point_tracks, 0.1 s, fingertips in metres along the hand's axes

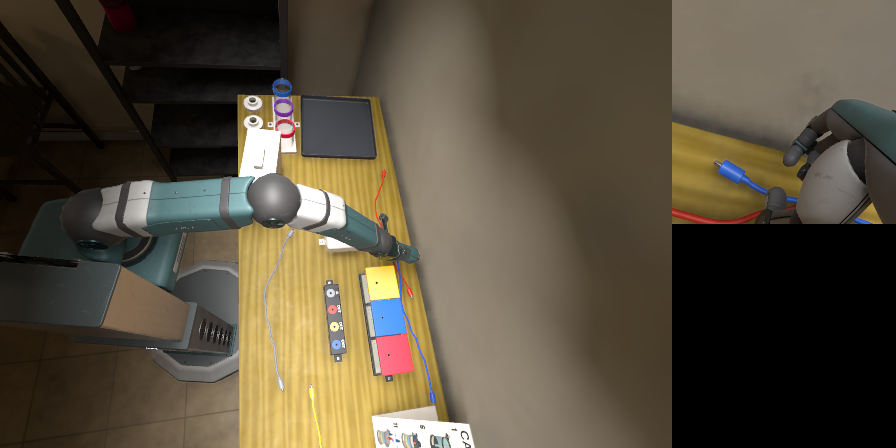R 210 100 1059, -7 16 98, 96 28 3, 14, tips 17 26 106, 18 67 108, 6 43 74. Base. Camera 1818, 14 -39 -91
0: (409.3, 250.4, 0.941)
1: (393.5, 251.8, 1.059)
2: (403.2, 254.7, 1.059)
3 thumb: (0.017, 0.026, 0.106)
4 index: (0.018, 0.067, 0.108)
5 middle: (0.006, 0.043, 0.074)
base: (0.000, 0.000, 0.000)

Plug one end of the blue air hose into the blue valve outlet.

0: (409.4, 249.6, 0.950)
1: (394.1, 251.3, 1.067)
2: (402.9, 253.9, 1.068)
3 thumb: (0.017, 0.027, 0.106)
4 index: (0.018, 0.066, 0.108)
5 middle: (0.005, 0.043, 0.074)
